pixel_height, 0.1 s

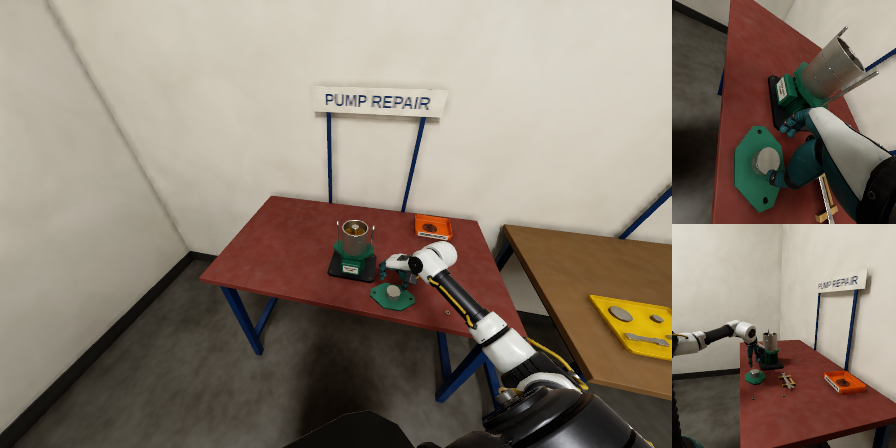R 197 645 490, 1 100 0, -71 1 71, 63, tips 15 8 124, 23 85 125, 6 86 125, -10 40 66, -22 39 60. Base. Camera 733, 0 62 78, 100 0 0

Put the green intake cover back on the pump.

R394285072500498500501t500500500i500500500m500500500r500500501l500499500 B500500500
